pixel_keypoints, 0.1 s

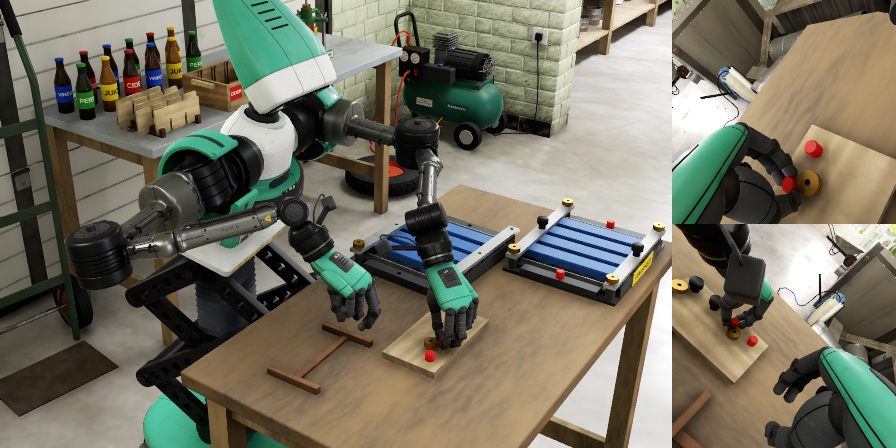R 29 165 1517, 1 89 46, 90 19 -39, 28, tips 15 25 124, 23 69 126, 6 68 125, -10 41 66, -21 39 59. L 199 210 1589, 0 89 45, -44 -40 80, 11, tips 15 -33 124, 24 -59 125, 6 -59 125, -10 -40 65, -21 -39 59. Base. Camera 940, 0 -89 -45

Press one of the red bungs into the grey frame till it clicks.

R515550500504634499527642501t500501501i500500500m500501501r500499500l500500500 L610585500604664497609673503t502480492i498510496m499510495r500500497l501500497 B500500500
